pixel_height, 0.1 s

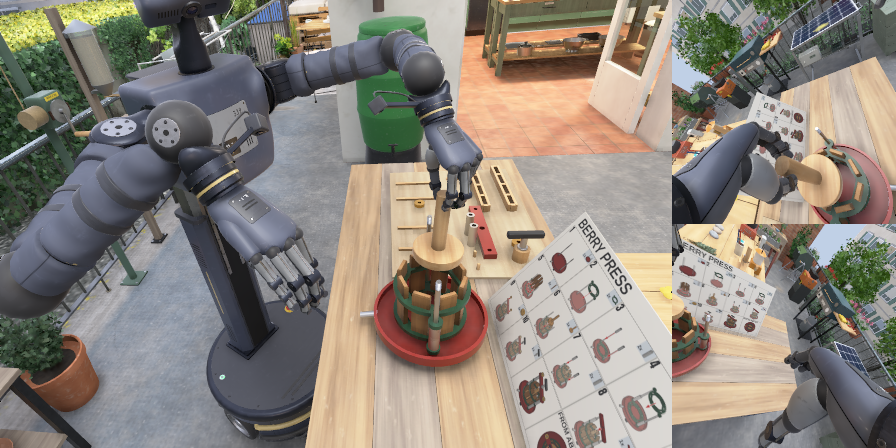R -105 359 375, 0 100 0, 81 0 -58, 96, tips 15 -12 123, 21 106 124, 4 106 125, -13 107 122, -28 104 102. L 159 399 588, 0 100 0, -40 0 91, 20, tips 15 -28 124, 24 -63 125, 6 -63 125, -10 -43 56, -22 -41 51. Base. Camera 745, -6 59 80, 100 10 0

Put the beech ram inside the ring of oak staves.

R284275386t500500500 L435210329500500500485t501483495i499507498m500509496r500500500l501501501 B500500500
